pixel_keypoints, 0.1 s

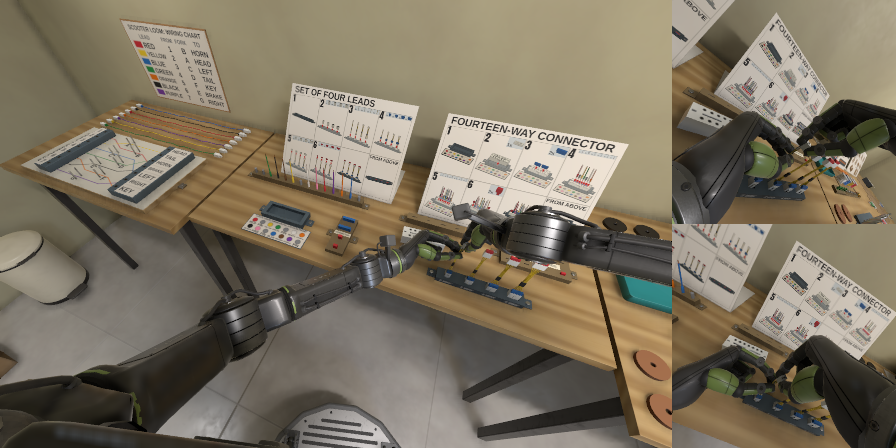R 292 46 603, -12 56 82, 40 -73 55, 0, tips 8 41 123, 19 53 125, 7 45 63, -10 43 56, -22 42 51. L 285 67 634, 96 24 -14, -27 72 -63, 0, tips 15 -40 124, 23 -52 125, 6 -52 124, -10 -43 56, -22 -41 51. Base. Head 6 49. Camera 1426, 0 -66 -75

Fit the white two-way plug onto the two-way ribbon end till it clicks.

R661482497628536494630522501t507508498i499491497m500500500r500500501l501500500 L568522499t502487496i499506497m499506497r500501501l500500500 B500500500
